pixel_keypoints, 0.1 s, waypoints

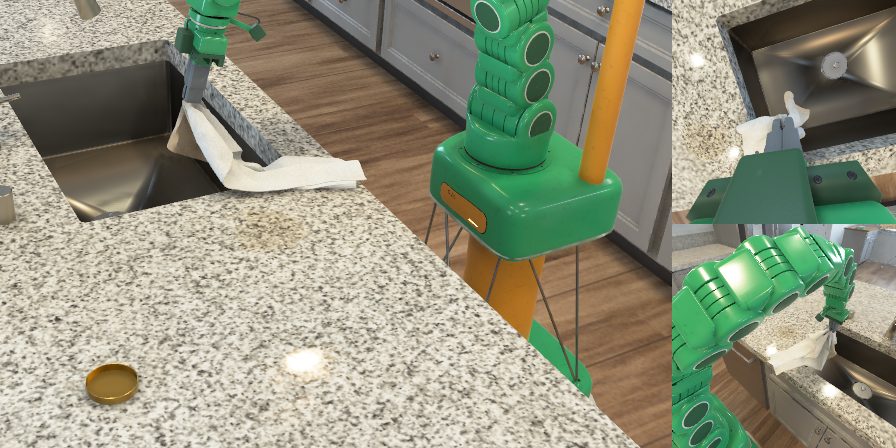R -250 -227 1776, -26 86 44, -41 -51 76, 5. Camera 1856, 5 -84 -54

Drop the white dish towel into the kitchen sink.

R360189529347287529345276532
